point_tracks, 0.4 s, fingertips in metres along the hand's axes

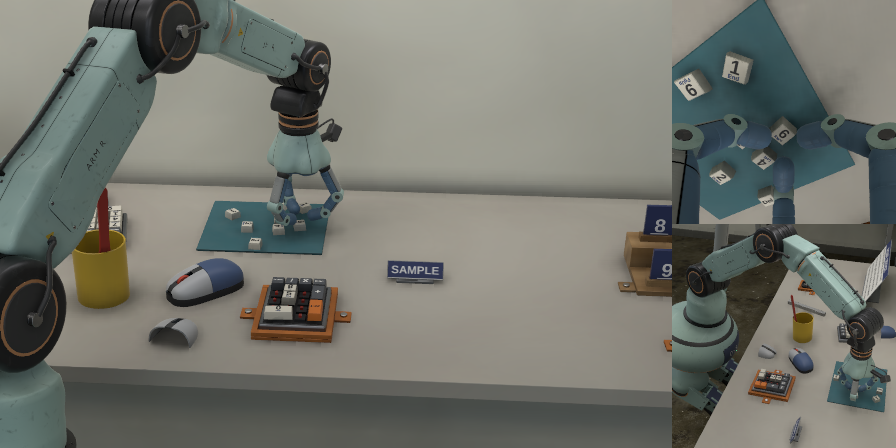R -56 -8 1732, -1 89 45, 41 41 -81, 24, tips 0 -20 133, 18 10 132, -18 10 133. Base. Camera 1592, 0 -89 -45
0: (297.8, 146.0, 1.679)
1: (293.1, 211.9, 1.750)
2: (304.0, 223.5, 1.714)
3 thumb: (0.000, -0.020, 0.133)
4 index: (0.018, 0.010, 0.132)
5 middle: (-0.018, 0.010, 0.133)
base: (0.000, 0.000, 0.000)

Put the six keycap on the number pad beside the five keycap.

0: (298.2, 148.5, 1.681)
1: (293.4, 214.4, 1.753)
2: (304.3, 226.0, 1.717)
4 index: (0.017, 0.010, 0.132)
